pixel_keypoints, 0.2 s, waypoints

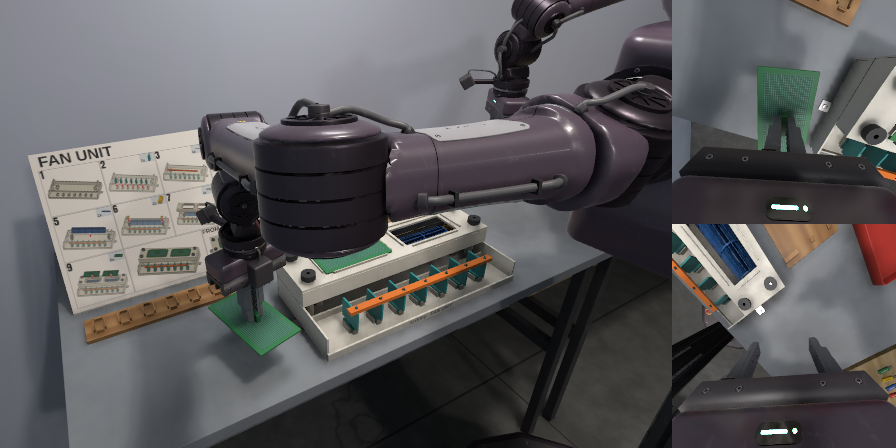R 346 -157 970, -1 86 51, -1 -51 86, 70. L -133 138 719, -1 86 51, 71 -35 61, 7. Base. Camera 569, 1 -86 -51

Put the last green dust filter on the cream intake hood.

R670306500 L432494515442586511433595515 B500500500
